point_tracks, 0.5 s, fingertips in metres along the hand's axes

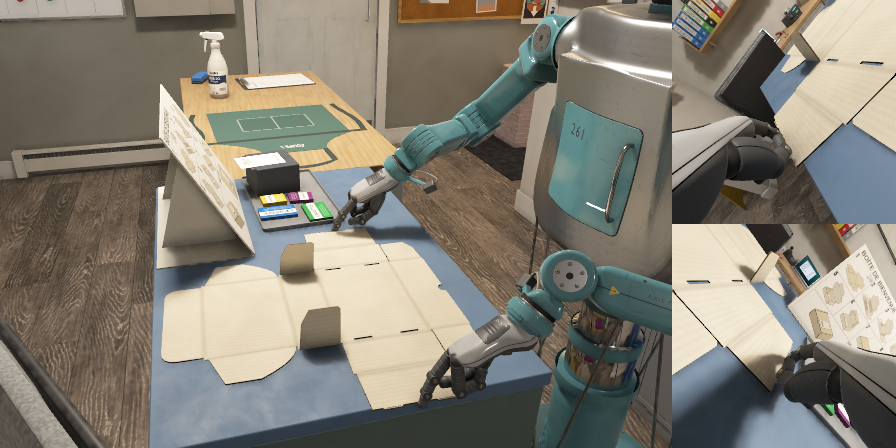R 57 3 1277, -13 81 57, -97 2 -25, 0, tips 33 78 94, 27 111 121, 5 40 64. L 184 248 795, -6 94 34, 97 -3 24, 0, tips 33 -78 94, 26 -109 122, 5 -41 64. Base. Camera 1430, 0 -89 -45
0: (369.6, 178.4, 1.208)
1: (364.9, 224.1, 1.279)
2: (356.3, 224.2, 1.274)
3 thumb: (0.033, 0.078, 0.094)
4 index: (0.027, 0.111, 0.121)
5 middle: (0.005, 0.040, 0.064)
10: (479.2, 325.4, 0.754)
11: (473.6, 400.5, 0.797)
12: (460.4, 402.0, 0.792)
13 thumb: (0.033, -0.078, 0.094)
14 index: (0.026, -0.109, 0.122)
15 middle: (0.005, -0.041, 0.064)
base: (0.000, 0.000, 0.000)

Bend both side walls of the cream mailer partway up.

0: (369.8, 179.2, 1.207)
1: (365.5, 224.9, 1.279)
2: (356.9, 225.2, 1.274)
3 thumb: (0.032, 0.078, 0.095)
4 index: (0.032, 0.109, 0.122)
5 middle: (0.005, 0.040, 0.063)
10: (493.0, 349.7, 0.721)
11: (472.5, 400.3, 0.802)
12: (459.5, 402.1, 0.796)
14 index: (0.031, -0.110, 0.121)
15 middle: (0.005, -0.041, 0.063)
